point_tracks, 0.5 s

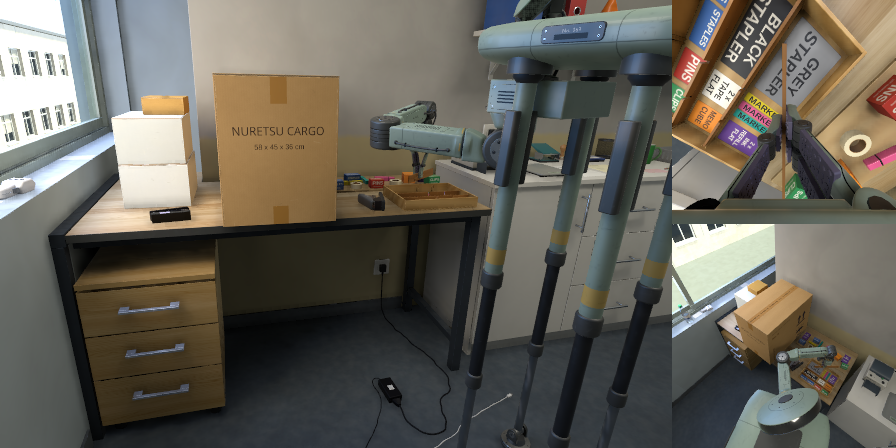R 330 -201 1669, -3 94 33, -79 -22 57, 3. Base. Camera 1194, 2 -94 -33
0: (420.5, 142.4, 1.630)
1: (420.3, 173.1, 1.663)
2: (415.1, 172.2, 1.676)
base: (0.000, 0.000, 0.000)

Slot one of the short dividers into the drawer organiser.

0: (430.1, 144.1, 1.574)
1: (429.8, 175.6, 1.611)
2: (424.7, 175.6, 1.609)
